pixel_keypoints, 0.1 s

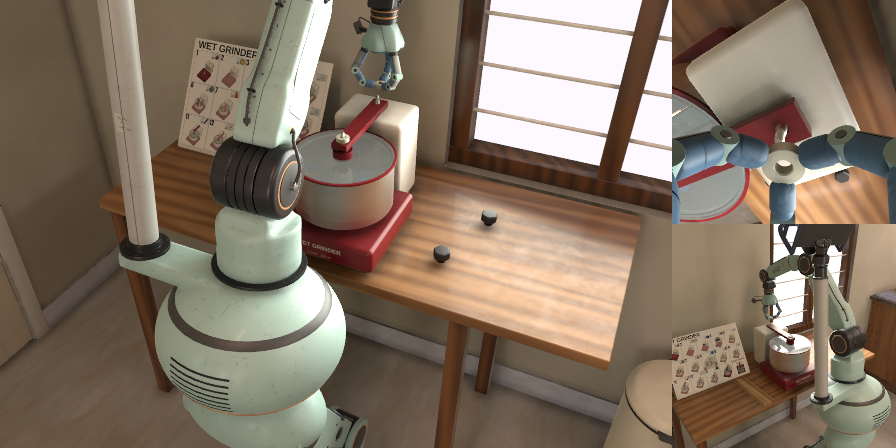R 100 -312 1546, -2 85 53, 100 -3 9, 23, tips 0 -20 132, 17 9 131, -16 8 132. Base. Camera 979, -2 -79 -61

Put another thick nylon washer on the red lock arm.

R544224503534302503547302502t500502499i496498498m504498498 B500500500
